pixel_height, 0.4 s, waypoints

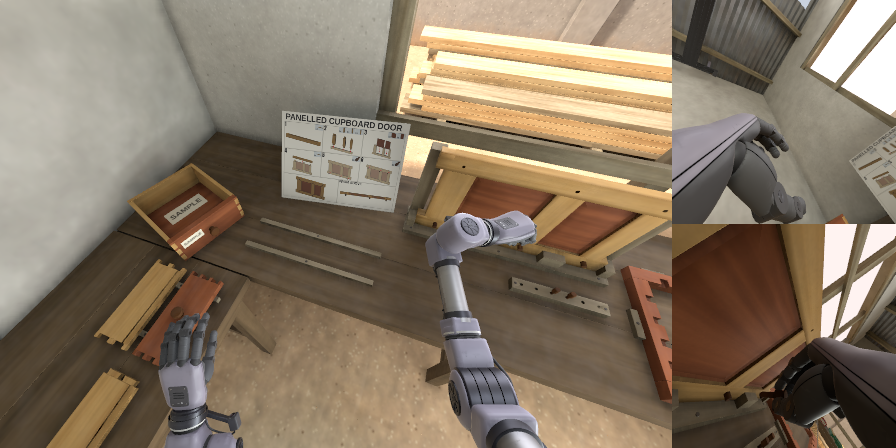R 471 580 375, 64 76 -5, 72 -58 39, 8, tips 15 36 124, 21 59 125, 5 59 125, -12 42 56, -28 40 51. L -271 580 150, -5 17 98, 1 98 -17, 62, tips 15 -8 124, 24 -85 125, 5 -86 125, -14 -86 122, -36 -86 109. Base. Head -3 54. Camera 752, 0 81 59, 100 0 0

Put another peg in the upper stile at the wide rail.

R491212231551503480492t502512497i500495498m500495498r500500500l500500500 L206328173501500500499t500500500i500500500m500500500r500500500l500500500 B500500501 E499500
